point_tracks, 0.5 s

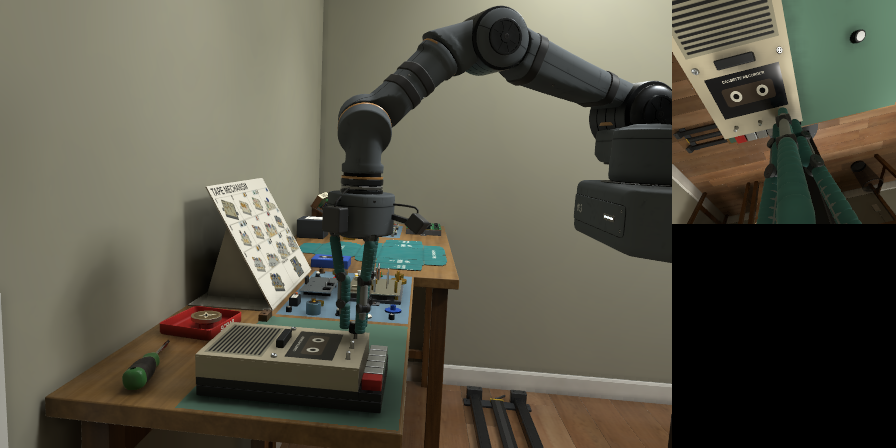R 31 149 854, -4 99 13, -35 -14 93, 18. Base. Camera 350, 3 -99 -13
0: (358.3, 243.3, 0.838)
1: (359.8, 323.9, 0.837)
2: (350.3, 316.5, 0.872)
base: (0.000, 0.000, 0.000)

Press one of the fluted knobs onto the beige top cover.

0: (358.0, 249.2, 0.840)
1: (358.6, 328.8, 0.842)
2: (351.1, 323.0, 0.869)
